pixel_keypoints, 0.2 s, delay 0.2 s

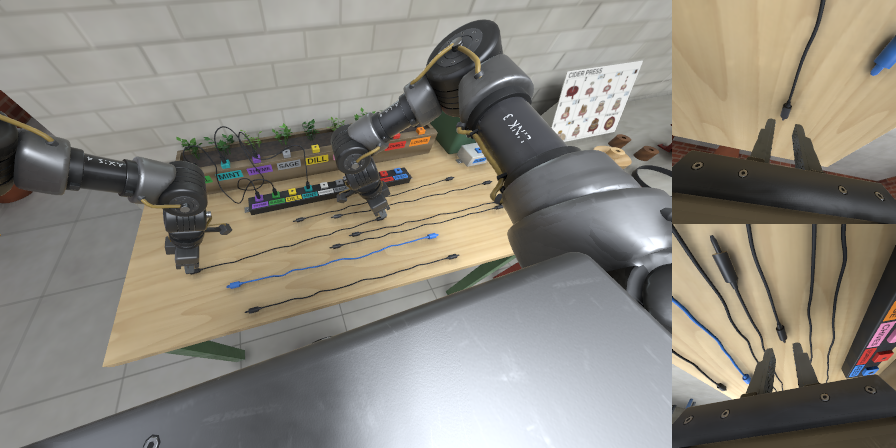R 145 -45 723, 40 40 82, -31 -78 53, 25. L -406 110 621, -40 62 67, 32 78 -53, 25. Base. Camera 631, 0 -56 -83

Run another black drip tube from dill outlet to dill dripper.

R533455518546490517540474516 L355525518356571516356550515 B500500500
